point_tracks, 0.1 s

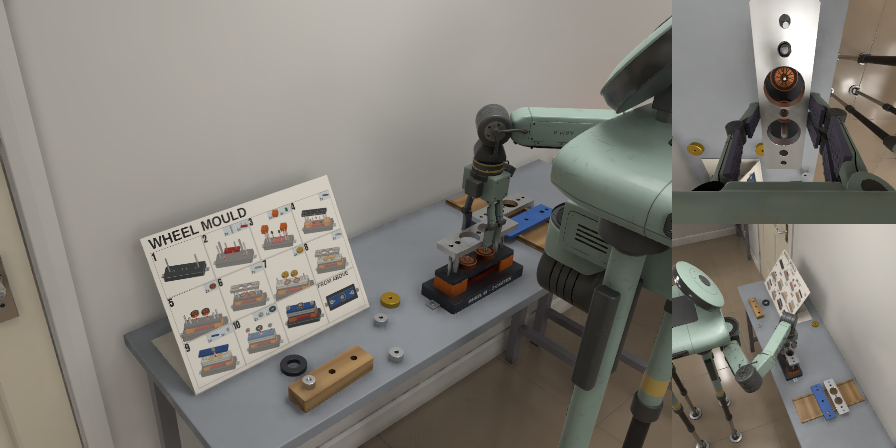R 313 14 1405, 0 86 51, 62 40 -67, 58. Base. Camera 865, 0 -86 -50
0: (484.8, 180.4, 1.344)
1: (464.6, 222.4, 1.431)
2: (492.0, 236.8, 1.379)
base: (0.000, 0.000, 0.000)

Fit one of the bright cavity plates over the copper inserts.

0: (485.0, 181.4, 1.346)
1: (466.6, 224.5, 1.429)
2: (490.8, 236.8, 1.384)
